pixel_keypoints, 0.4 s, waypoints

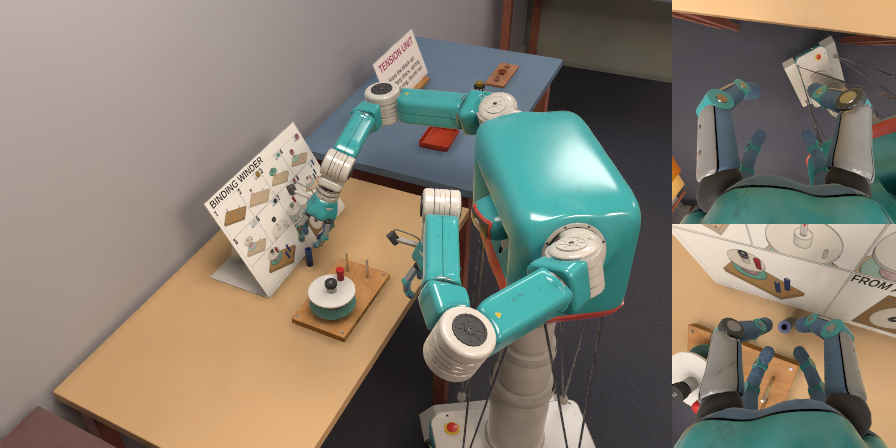R -63 33 1769, -31 80 51, 81 -5 58, 38, tips 0 -26 123, 25 0 123, 0 25 123, -25 0 123. L 192 131 1426, -1 76 65, -36 -61 71, 69, tips 0 41 123, 41 0 123, 0 -41 123, -41 0 123. Base. Camera 1216, -7 -78 -62

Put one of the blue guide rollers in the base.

R486471505464529507480527503t500504500i496500500m500495500r505500500 L598529500581572502603618498t500500500m500500500r500500500 B500500500
